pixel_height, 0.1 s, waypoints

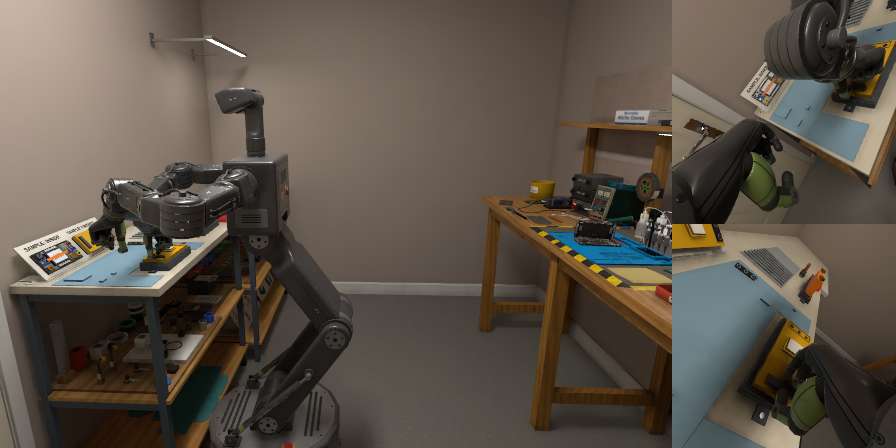R -629 479 1385, 1 100 0, 7 0 100, 6, tips 18 32 106, 18 62 108, 6 43 74, -9 40 65, -21 39 59. L -642 386 1157, 0 100 0, 83 0 -55, 19, tips 17 -23 107, 17 -71 108, 6 -43 74, -10 -41 66, -21 -40 59. Base. Camera 518, 0 25 97, 100 1 0

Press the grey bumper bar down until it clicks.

R156255042500500500501t500500500i500500500m499500500r500500500l500500500 L115252132500500500501t500501500i499501500m500500500l500500500 B500500500
